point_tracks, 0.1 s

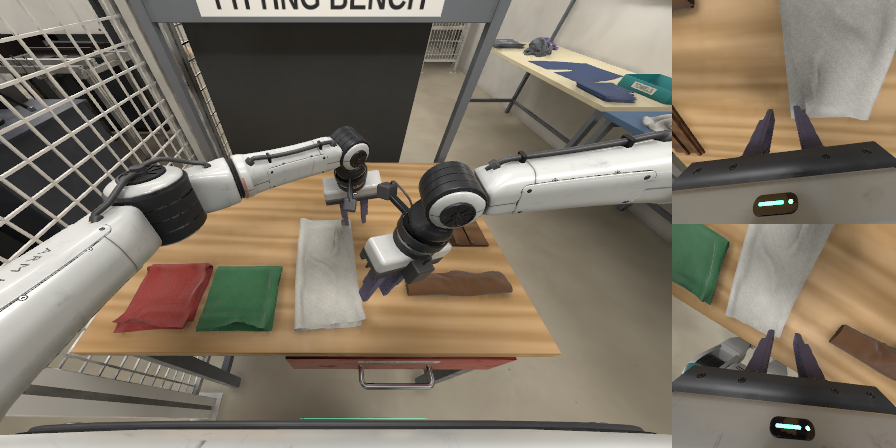R 78 134 450, -21 65 73, 91 -13 38, 36. L 54 -14 638, 12 48 87, -99 14 5, 36. Base. Head 0 49. Camera 1374, 0 -66 -75
0: (398.9, 257.7, 0.362)
1: (361.7, 293.1, 0.440)
2: (385.3, 286.2, 0.461)
10: (351.6, 192.6, 0.533)
11: (344.0, 219.4, 0.639)
12: (363.7, 216.5, 0.636)
base: (0.000, 0.000, 0.000)
head: (-0.001, 0.850)

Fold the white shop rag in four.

0: (399.3, 256.1, 0.363)
1: (363.0, 292.6, 0.440)
2: (385.9, 284.4, 0.462)
10: (348.7, 191.6, 0.531)
11: (342.6, 218.5, 0.637)
12: (360.3, 216.0, 0.634)
head: (-0.001, 0.849)
